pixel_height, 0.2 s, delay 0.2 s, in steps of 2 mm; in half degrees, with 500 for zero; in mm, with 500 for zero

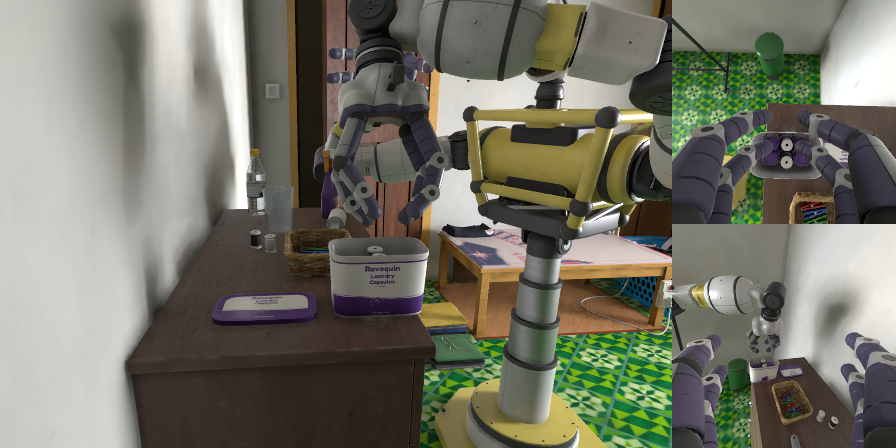R 106 -80 1120, -27 13 -95, -95 -16 25, 202, tips 29 -117 235, 29 116 235, -29 116 235, -29 -116 235. L 88 160 674, 5 91 -41, -99 1 -11, 40, tips 29 33 235, 29 -33 235, -29 -33 234, -29 32 235. Camera 1204, 0 26 96, 100 0 0

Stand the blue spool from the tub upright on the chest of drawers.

R378072642 L387212519500500501501t500500500i500500500m500500500r500500500
